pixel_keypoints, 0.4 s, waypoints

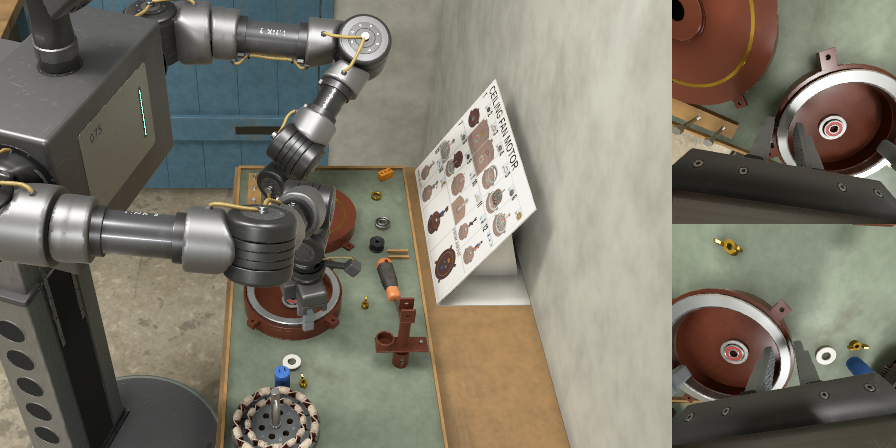R -58 176 1607, -4 73 68, 30 66 -69, 28. L -108 65 1721, -4 73 68, 29 66 -69, 28. Base. Camera 1294, 4 -73 -69

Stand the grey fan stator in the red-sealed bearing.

R465548436461604441466634439 L467414492474494494459474490 B500500500
